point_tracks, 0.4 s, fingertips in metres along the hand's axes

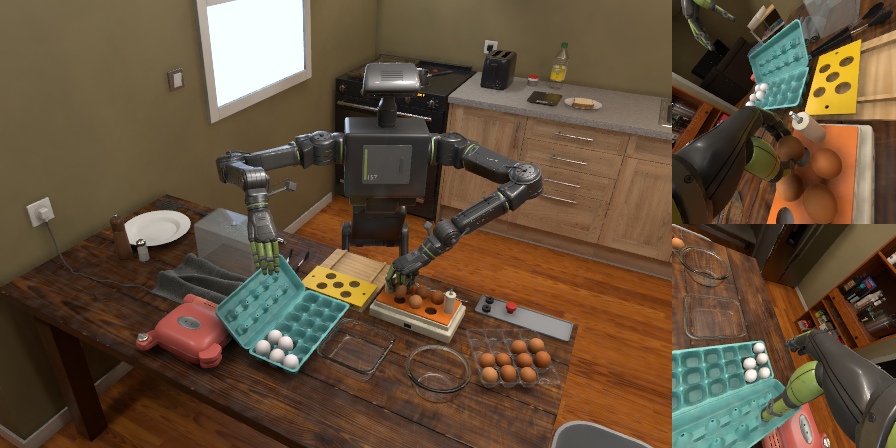R -183 94 1488, 1 86 52, 29 49 -82, 96, tips 15 -12 123, 21 106 124, 4 106 125, -13 107 122, -28 104 102. L 202 193 1659, -11 89 45, 98 1 22, 35, tips 15 -22 124, 24 -72 125, 6 -72 126, -10 -43 56, -22 -42 51. Base. Camera 1910, 1 -86 -52
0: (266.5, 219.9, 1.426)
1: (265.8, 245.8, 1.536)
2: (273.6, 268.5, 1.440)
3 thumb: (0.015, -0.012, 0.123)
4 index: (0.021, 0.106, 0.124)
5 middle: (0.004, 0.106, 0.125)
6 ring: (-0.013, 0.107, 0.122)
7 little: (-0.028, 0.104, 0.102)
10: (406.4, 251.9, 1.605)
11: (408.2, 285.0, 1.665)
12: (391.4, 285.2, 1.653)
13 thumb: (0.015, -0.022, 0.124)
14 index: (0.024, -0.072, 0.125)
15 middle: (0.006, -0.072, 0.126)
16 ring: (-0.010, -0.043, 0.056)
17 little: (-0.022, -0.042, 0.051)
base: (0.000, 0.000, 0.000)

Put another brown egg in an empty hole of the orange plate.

0: (266.6, 220.5, 1.427)
1: (265.9, 246.4, 1.536)
2: (273.8, 269.1, 1.441)
10: (406.6, 252.2, 1.605)
11: (406.1, 285.3, 1.663)
12: (393.9, 285.5, 1.654)
13 thumb: (0.016, -0.034, 0.122)
14 index: (0.023, -0.066, 0.124)
15 middle: (0.006, -0.065, 0.124)
17 little: (-0.021, -0.042, 0.051)
